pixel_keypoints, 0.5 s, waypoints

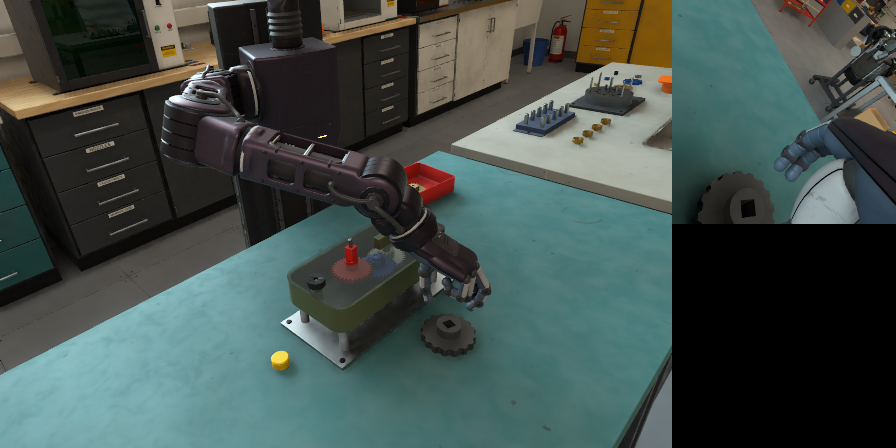R 162 105 678, 6 86 51, 97 6 -22, 44, tips 12 10 104, 20 67 105, 6 67 105, -8 34 55, -18 33 50. Camera 518, -6 -86 -51

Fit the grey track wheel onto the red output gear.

R616538532590637528632643530t500500500i501500500m500500500l500500500
